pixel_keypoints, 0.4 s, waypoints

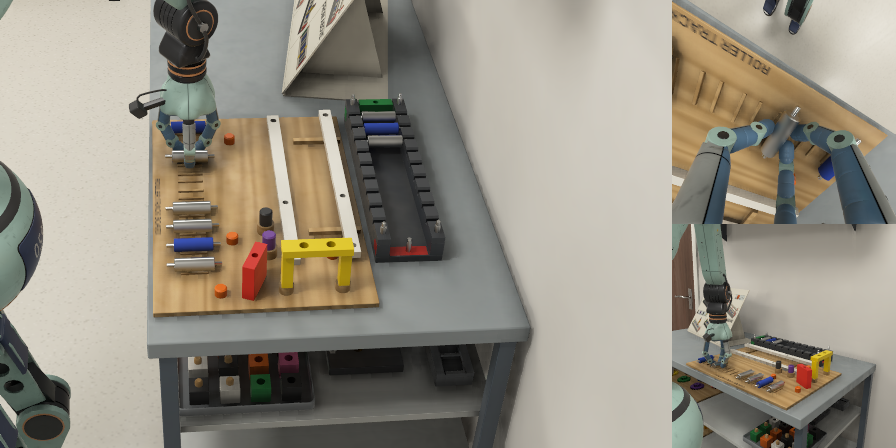R -240 -117 1813, -6 77 63, -13 -63 76, 18, tips 0 -21 147, 11 10 144, -12 10 144. Base. Camera 1951, 6 -77 -63

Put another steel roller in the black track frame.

R379274488380374493379362487t500510496i495493497m505494497 B500500500
